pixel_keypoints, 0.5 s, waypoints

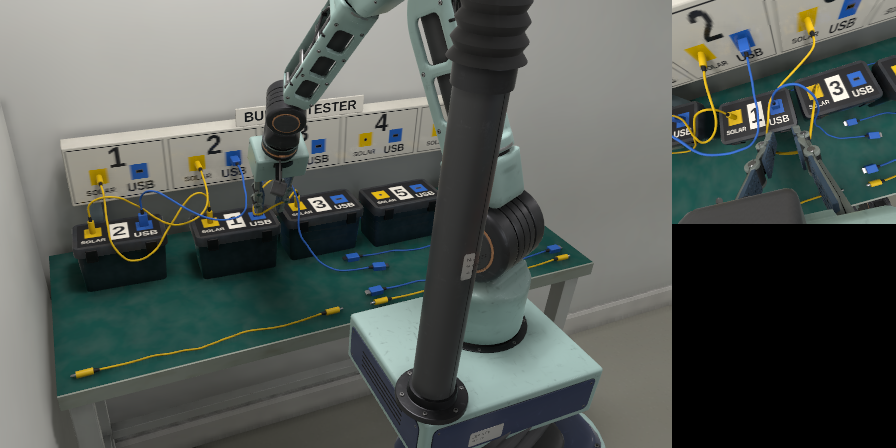R -131 -41 1238, -18 52 83, 94 -17 31, 30. Camera 795, 4 -85 -52

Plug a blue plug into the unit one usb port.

R442414478426479476447473475
